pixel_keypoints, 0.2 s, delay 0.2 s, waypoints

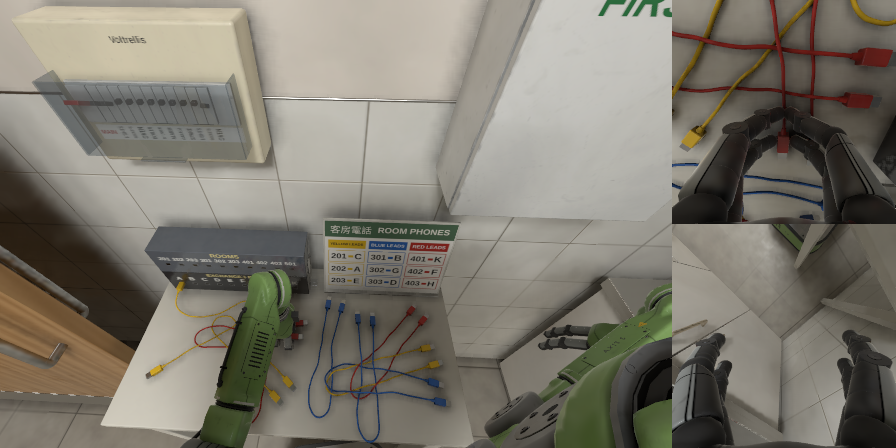R 535 303 630, 0 66 75, -72 -52 46, 126, tips 18 -74 147, 18 74 147, -18 74 147, -18 -74 147. L -139 304 794, 0 66 75, -1 -75 66, 0, tips 18 7 149, 18 -7 149, -18 -16 147, -18 15 147. Base. Camera 1653, 0 -66 -75

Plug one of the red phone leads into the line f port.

R785678499783746500709671499 L442637500449659500448670500t500465476i500547462m500545471r500455471 B500500500
